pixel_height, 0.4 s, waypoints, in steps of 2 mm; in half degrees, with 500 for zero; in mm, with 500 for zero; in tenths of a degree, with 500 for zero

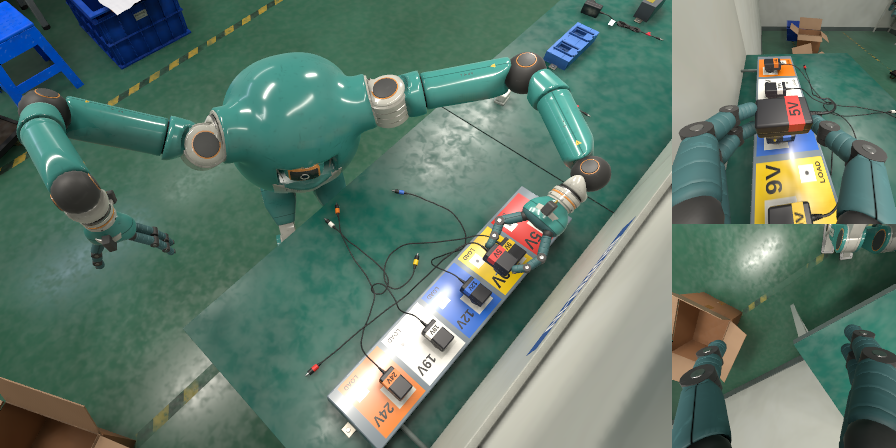R -455 840 421, 0 100 0, 96 0 28, 126, tips 0 -75 146, 12 74 147, -12 74 147. L 327 850 413, -71 45 -54, -61 1 79, 54, tips 0 35 145, 12 -37 146, -12 -35 146. Base. Camera 1841, -3 86 50, 100 3 0

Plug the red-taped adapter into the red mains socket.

R134253501i500500500m500500500 L504254496500500500485t500464487i500532491m500529492 B438566502
